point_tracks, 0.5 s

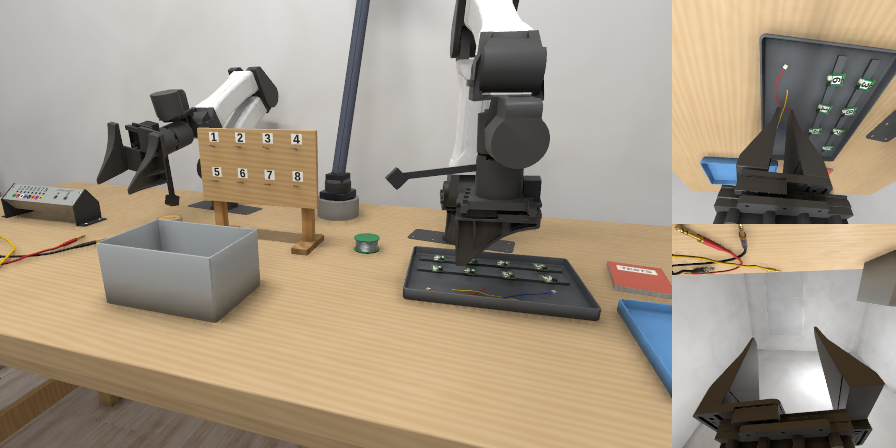R -420 -76 806, -40 47 -79, 91 27 -30, 75. L 175 45 586, 7 95 32, 35 -32 88, 13. Camera 1117, -1 -96 -29
0: (161.6, 161.4, 0.900)
1: (98.0, 177.4, 0.820)
2: (135.6, 189.6, 0.792)
10: (462.3, 170.4, 0.548)
11: (461.1, 250.4, 0.601)
12: (459.0, 259.6, 0.572)

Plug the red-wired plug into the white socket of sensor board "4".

0: (161.6, 161.4, 0.900)
1: (104.3, 179.5, 0.815)
2: (129.0, 187.5, 0.796)
10: (460.2, 190.4, 0.549)
11: (454.9, 269.5, 0.600)
12: (453.6, 279.2, 0.570)
